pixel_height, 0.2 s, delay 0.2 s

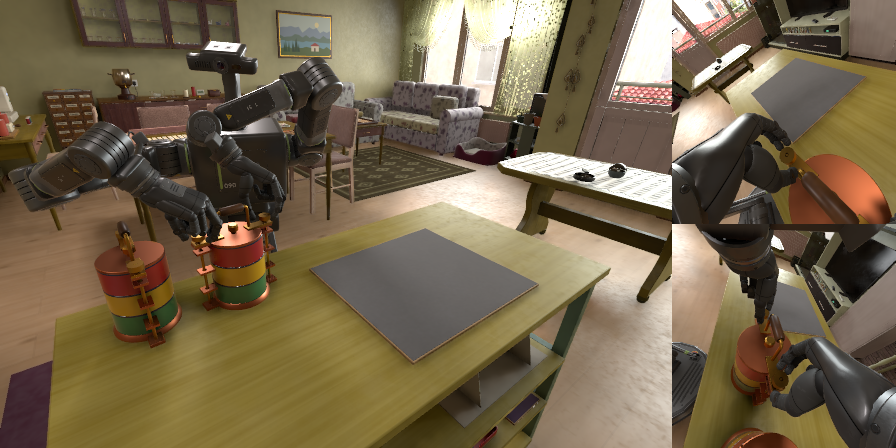R -280 323 619, -2 98 21, 99 0 11, 34, tips 15 23 124, 24 71 126, 6 72 126, -10 41 66, -22 39 59. L -165 323 726, 6 98 -19, -95 0 -31, 34, tips 15 -22 124, 23 -71 125, 6 -71 125, -10 -40 66, -21 -39 59. Base. Camera 508, 1 43 90, 100 -1 0

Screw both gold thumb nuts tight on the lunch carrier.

R196233184500504500488t500505500i500494500m500489500r500500500l500500500 L263213184500503500485t500490500i500510500m500505500r500500500l500500500 B500500500
